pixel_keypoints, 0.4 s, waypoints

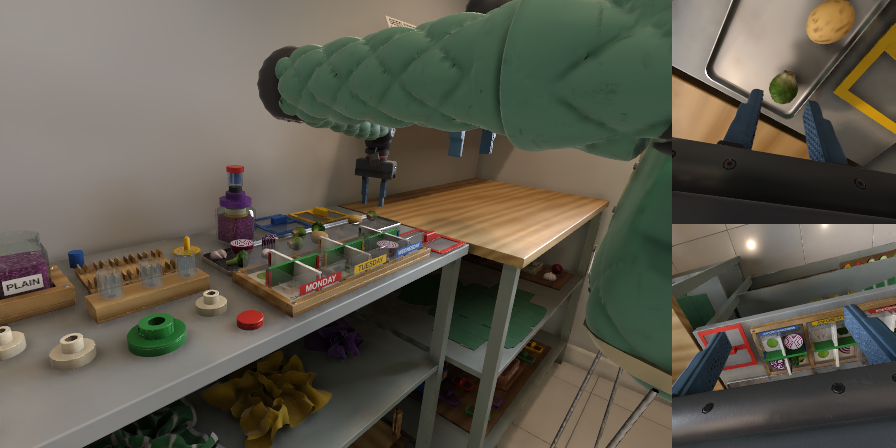R 237 -132 679, -6 96 29, -69 17 -71, 110. L 109 -68 1149, -6 96 29, -92 -17 36, 40. Base. Camera 1164, 6 -96 -29

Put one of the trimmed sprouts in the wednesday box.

R645277500649384500616388500 L538423509524479512545485506 B500500500
